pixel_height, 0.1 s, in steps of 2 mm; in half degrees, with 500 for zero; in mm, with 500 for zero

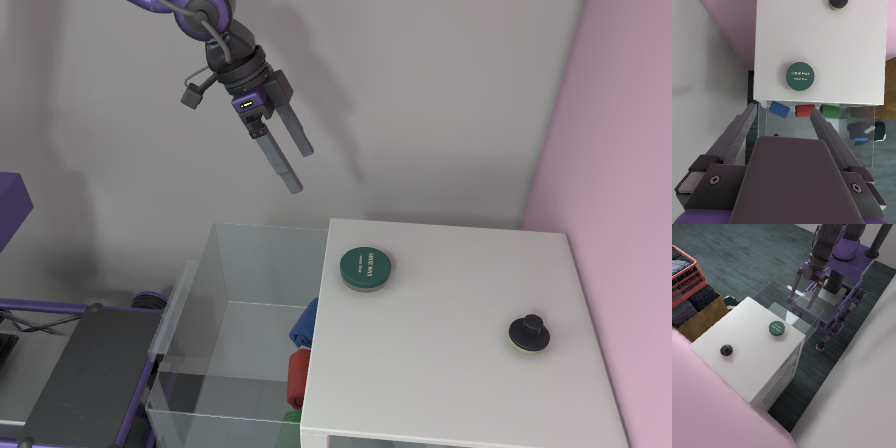R -45 497 690, 44 90 -7, -13 -1 -99, 80. Camera 1539, 1 66 75, 100 -1 0

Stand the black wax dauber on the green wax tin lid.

R330186513498501488500
